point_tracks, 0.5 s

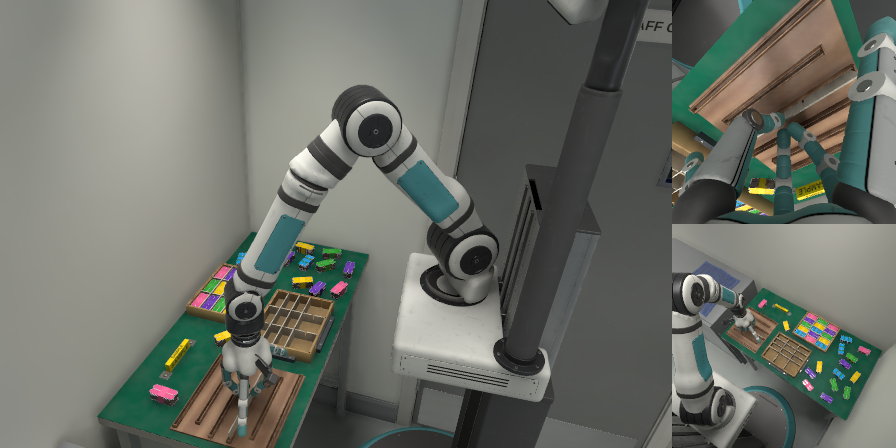R -189 357 1098, -5 86 51, -96 -18 21, 8, tips 0 -11 146, 110 -36 132, 7 10 147, -8 10 147, -113 -36 129. Base. Camera 917, 4 -86 -51
0: (245.6, 347.3, 1.037)
1: (254.0, 389.6, 1.095)
2: (241.9, 386.3, 1.101)
3: (0.000, -0.011, 0.146)
4: (0.110, -0.036, 0.132)
5: (0.007, 0.010, 0.147)
6: (-0.008, 0.010, 0.147)
7: (-0.113, -0.036, 0.129)
base: (0.000, 0.000, 0.000)

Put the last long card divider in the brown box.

0: (245.7, 350.1, 1.043)
1: (253.9, 392.0, 1.102)
2: (242.0, 388.8, 1.108)
3: (0.000, -0.012, 0.146)
4: (0.113, -0.037, 0.129)
5: (0.007, 0.011, 0.147)
6: (-0.007, 0.011, 0.147)
7: (-0.112, -0.036, 0.130)
